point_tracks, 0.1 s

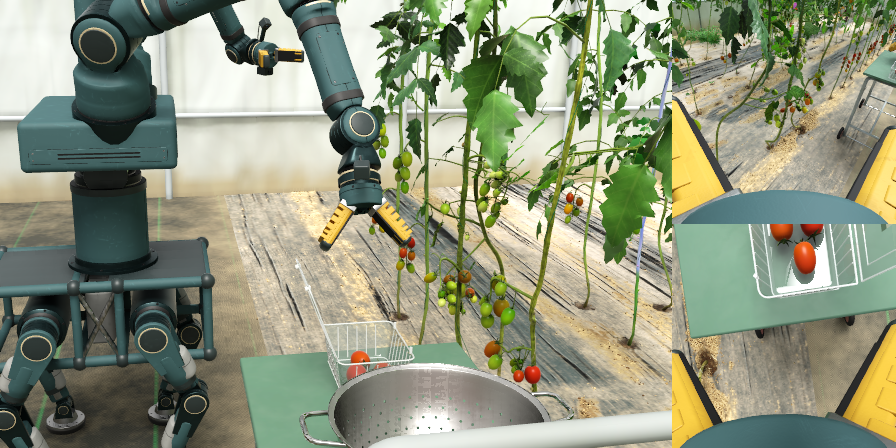R 48 37 1318, 9 96 -25, -98 4 -18, 87. L -135 -447 2248, 71 28 -65, -70 24 -67, 87. Camera 1126, 2 -96 -29
0: (357.9, 174.6, 1.347)
1: (397.7, 244.6, 1.327)
2: (332.1, 247.9, 1.308)
10: (256.5, 51.8, 2.325)
11: (270.4, 60.2, 2.212)
12: (299.7, 56.2, 2.284)

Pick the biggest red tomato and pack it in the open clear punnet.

done
